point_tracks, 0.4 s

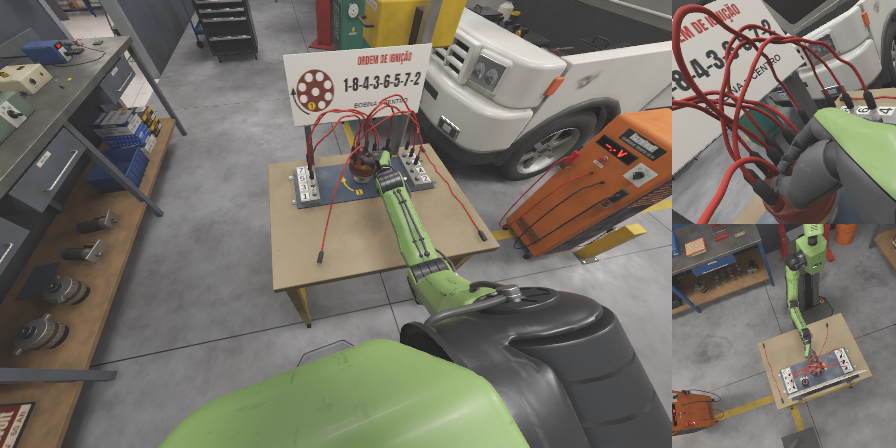R 103 -241 813, -63 -31 71, 73 -56 41, 0, tips 17 41 122, 17 62 126, 6 44 64, -10 42 57. Base. Head -18 56. Camera 701, 0 -56 -83
0: (390.1, 160.1, 0.728)
1: (361.6, 157.8, 0.809)
2: (365.3, 155.4, 0.817)
3: (0.017, 0.041, 0.122)
4: (0.017, 0.062, 0.126)
5: (0.006, 0.044, 0.064)
6: (-0.010, 0.042, 0.057)
base: (0.000, 0.000, 0.000)
head: (-0.315, 0.977)

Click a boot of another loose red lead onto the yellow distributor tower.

0: (387.9, 166.2, 0.747)
1: (360.3, 164.3, 0.830)
2: (363.9, 162.0, 0.839)
3: (0.022, 0.079, 0.099)
4: (0.025, 0.015, 0.096)
5: (0.006, 0.045, 0.063)
6: (-0.010, 0.043, 0.056)
base: (0.000, 0.000, 0.001)
